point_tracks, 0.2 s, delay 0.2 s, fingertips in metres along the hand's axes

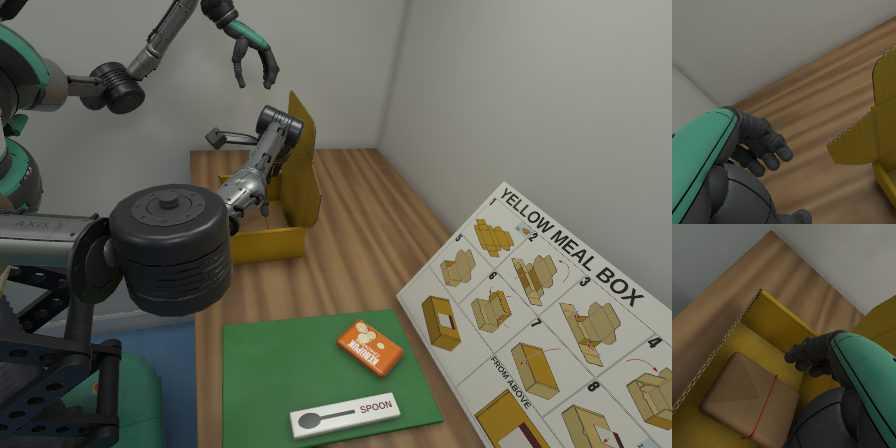R -162 -61 800, -12 81 58, -32 -58 75, 96, tips 14 -12 123, 21 105 124, 4 106 125, -13 107 122, -28 104 102. L -195 -341 910, -6 91 41, -94 9 -33, 45, tips 15 -16 124, 21 -77 125, 4 -77 125, -13 -77 122, -27 -79 109. Base. Camera 1350, 13 -81 -58
0: (258.9, 141.8, 0.731)
1: (263.5, 209.6, 0.757)
2: (254.2, 180.8, 0.843)
3 thumb: (0.014, -0.012, 0.123)
4 index: (0.021, 0.105, 0.124)
5 middle: (0.004, 0.106, 0.125)
6 ring: (-0.013, 0.107, 0.122)
7 little: (-0.028, 0.104, 0.102)
10: (252.8, 25.9, 0.861)
11: (240.4, 81.3, 0.899)
12: (267.7, 82.3, 0.921)
13 thumb: (0.015, -0.016, 0.124)
14 index: (0.021, -0.077, 0.125)
15 middle: (0.004, -0.077, 0.125)
16 ring: (-0.013, -0.077, 0.122)
17 little: (-0.027, -0.079, 0.109)
base: (0.000, 0.000, 0.000)

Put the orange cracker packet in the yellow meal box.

0: (260.2, 160.1, 0.645)
1: (261.0, 235.4, 0.670)
2: (257.4, 201.3, 0.758)
3 thumb: (0.015, -0.007, 0.124)
4 index: (0.021, 0.100, 0.125)
5 middle: (0.004, 0.101, 0.125)
6 ring: (-0.013, 0.101, 0.122)
7 little: (-0.027, 0.101, 0.104)
10: (253.0, 25.8, 0.860)
11: (240.6, 81.2, 0.899)
12: (267.8, 82.2, 0.920)
13 thumb: (0.016, -0.017, 0.125)
14 index: (0.021, -0.076, 0.125)
15 middle: (0.004, -0.076, 0.125)
